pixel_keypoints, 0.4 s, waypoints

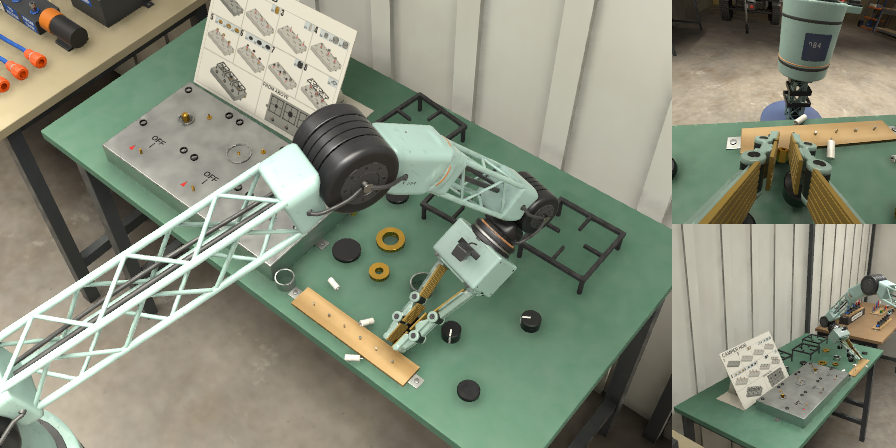R 121 209 1627, -65 73 18, -54 -62 56, 16. Camera 1435, -6 -63 -78

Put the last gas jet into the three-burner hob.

R609592499569667502563656496
